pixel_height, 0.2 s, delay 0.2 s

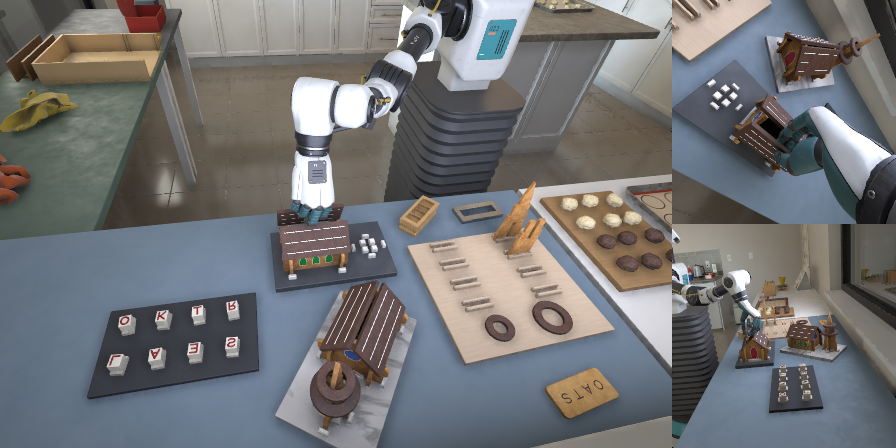R -30 498 546, -23 92 32, 23 37 -90, 6, tips 14 36 124, 21 57 124, 3 56 122, -10 40 66, -21 39 59. Base. Camera 624, 3 70 71, 100 -4 0

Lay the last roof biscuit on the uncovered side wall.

R311209125500500500510t498491500i500499500m500504502r500500500l500500500 B500500500
